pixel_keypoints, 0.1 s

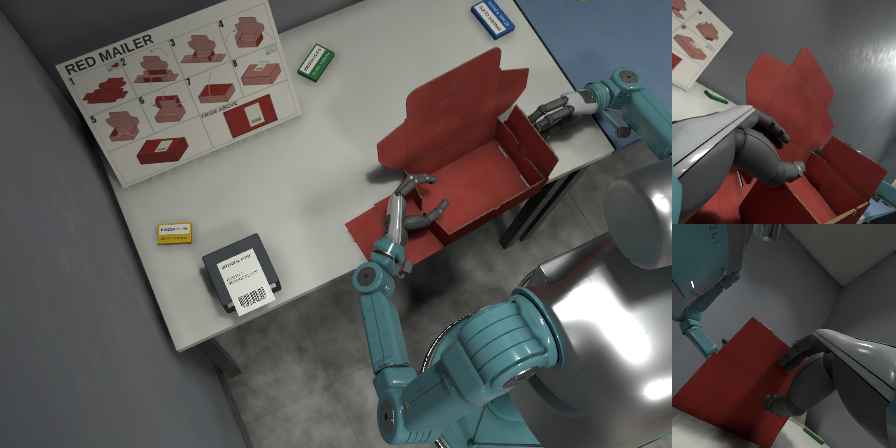R 415 -190 1397, -79 55 29, -45 -19 -87, 51, tips 15 14 124, 21 79 126, 4 80 125. L 204 -60 1366, 89 -41 21, 43 90 -8, 38, tips 21 -24 124, 21 -76 125, 5 -77 125. Base. Camera 2122, 0 -34 -94

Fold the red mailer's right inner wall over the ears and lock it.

R738314499691373503684359499t500501500i500500500m500499500 L549496504607480503593440504t495506501i500500500m499501500 B500500500
